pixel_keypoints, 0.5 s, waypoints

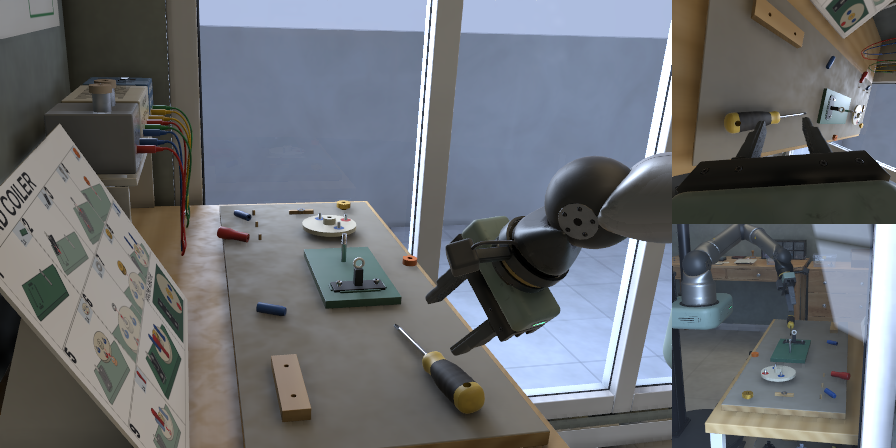R 125 104 710, -40 54 74, -37 -83 41, 52. Base. Camera 429, 3 -95 -32

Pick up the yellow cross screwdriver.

R680559500641653535585629465
